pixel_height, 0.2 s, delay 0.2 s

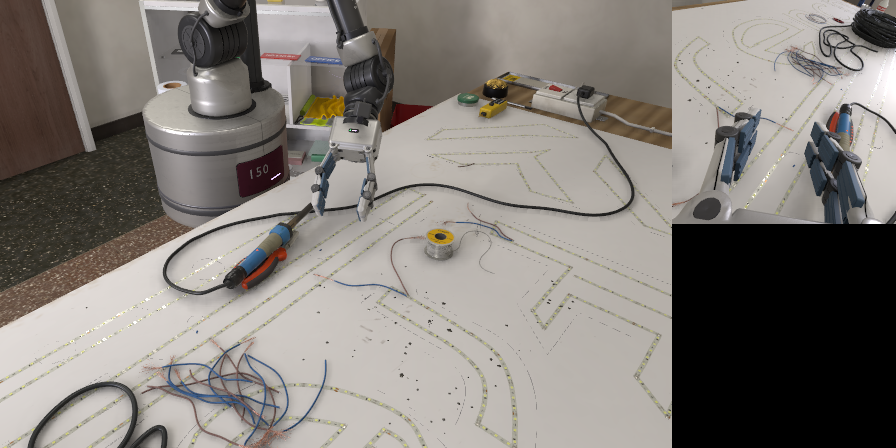R 6 482 779, -21 58 -79, -97 -1 25, 65. Camera 585, 0 56 83, 100 1 0

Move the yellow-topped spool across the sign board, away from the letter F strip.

R398200101500473499512
